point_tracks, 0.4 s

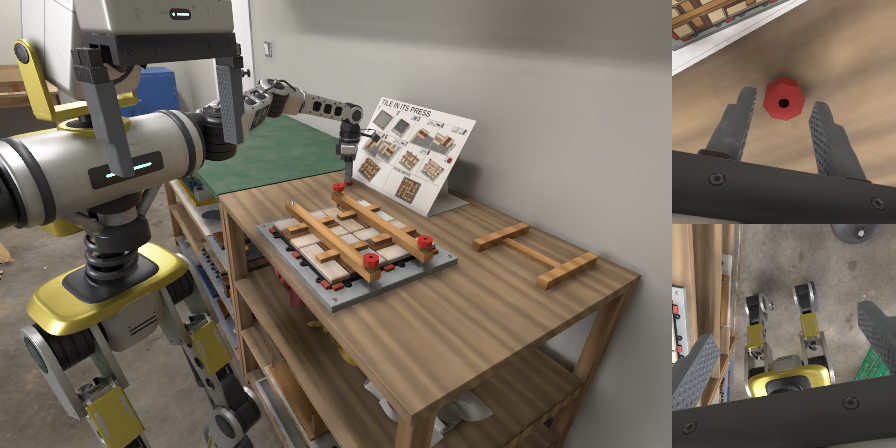R -141 -74 366, -2 89 46, -57 37 -73, 110. L 43 -163 1340, -2 88 47, -12 46 -88, 44. Base. Camera 1364, 2 -89 -46
0: (157.5, -6.4, 0.310)
1: (235.4, 129.2, 0.413)
2: (113.7, 161.3, 0.318)
10: (349.0, 140.2, 1.284)
11: (346.9, 178.3, 1.312)
12: (348.6, 171.6, 1.368)
base: (0.000, 0.000, 0.000)

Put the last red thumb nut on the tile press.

0: (157.5, -6.4, 0.310)
1: (235.4, 129.3, 0.413)
2: (113.6, 161.4, 0.318)
10: (348.9, 145.5, 1.292)
11: (346.6, 183.3, 1.320)
12: (348.8, 176.5, 1.376)
